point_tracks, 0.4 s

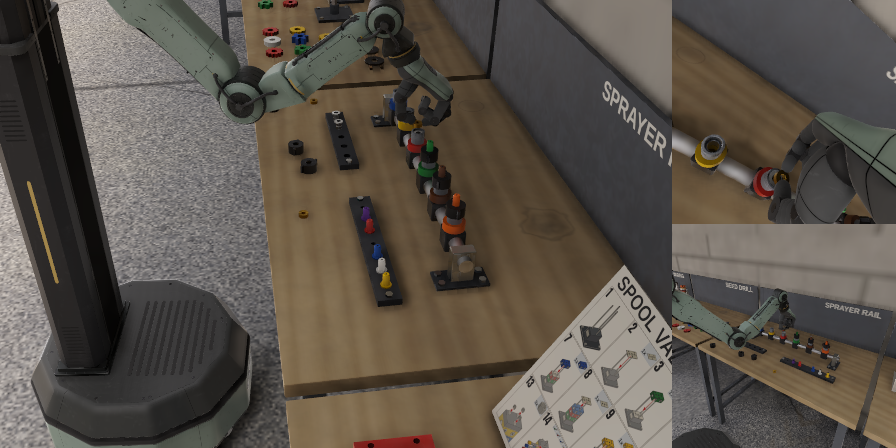R 175 -208 1602, -17 81 56, 98 12 13, 6, tips 22 37 129, 24 70 131, 8 54 76, -13 51 67. Base. Camera 1685, -1 -82 -58
0: (431.6, 73.0, 1.535)
1: (411.8, 124.2, 1.601)
2: (423.5, 125.9, 1.604)
3: (0.022, 0.037, 0.129)
4: (0.024, 0.070, 0.131)
5: (0.008, 0.054, 0.076)
6: (-0.013, 0.051, 0.067)
base: (0.000, 0.000, 0.000)

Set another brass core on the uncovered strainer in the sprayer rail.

0: (431.7, 75.2, 1.539)
1: (413.9, 126.5, 1.606)
2: (423.0, 127.7, 1.608)
3: (0.023, 0.043, 0.127)
4: (0.025, 0.065, 0.128)
5: (0.008, 0.053, 0.077)
